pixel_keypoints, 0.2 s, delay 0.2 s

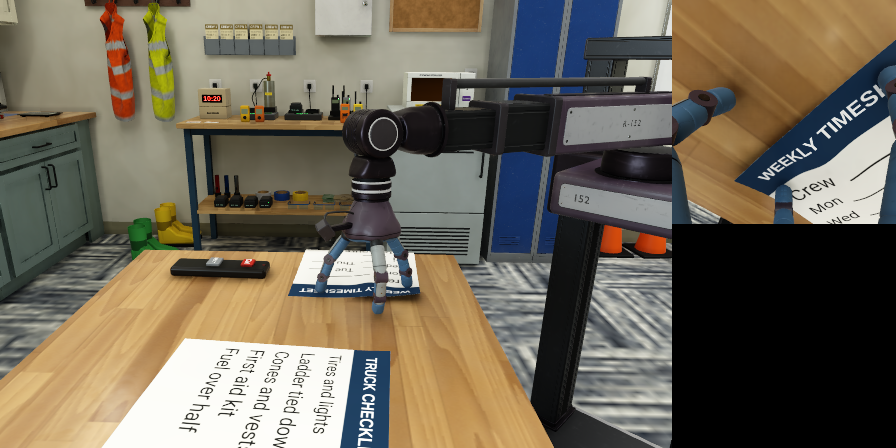R 54 107 778, 1 97 23, -16 -22 96, 129, tips 0 -50 147, 72 43 146, -72 41 146. Camera 1260, 1 -95 -31

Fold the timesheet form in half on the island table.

R532490490544628491521580487t500500500i499498501m501499500
